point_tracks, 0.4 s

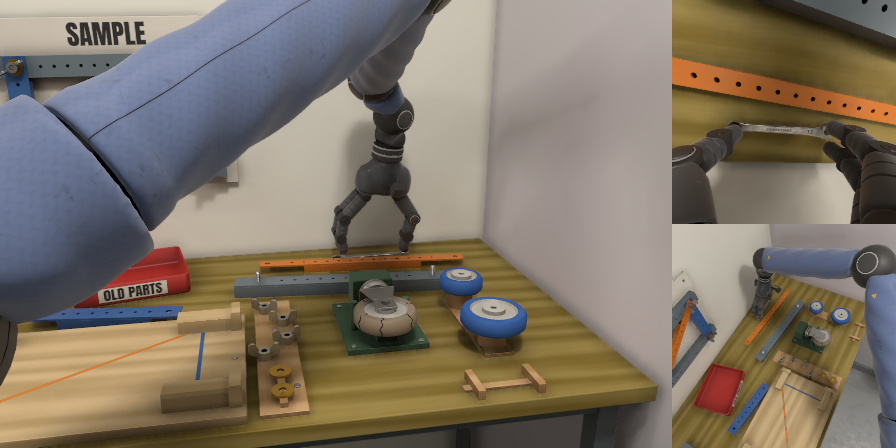R 77 35 1205, -12 91 40, -97 -2 -23, 109, tips 0 -66 177, 15 65 178, -15 65 178. Base. Camera 434, -2 -95 -30
0: (381.1, 185.5, 1.158)
1: (402.0, 240.8, 1.220)
2: (341.9, 239.7, 1.190)
3: (0.000, -0.066, 0.177)
4: (0.015, 0.065, 0.178)
5: (-0.015, 0.065, 0.178)
base: (0.000, 0.000, 0.000)

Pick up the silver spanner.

0: (415.6, 186.3, 1.160)
1: (433.9, 241.5, 1.224)
2: (374.9, 240.5, 1.189)
3: (0.000, -0.067, 0.177)
4: (0.015, 0.065, 0.179)
5: (-0.015, 0.065, 0.179)
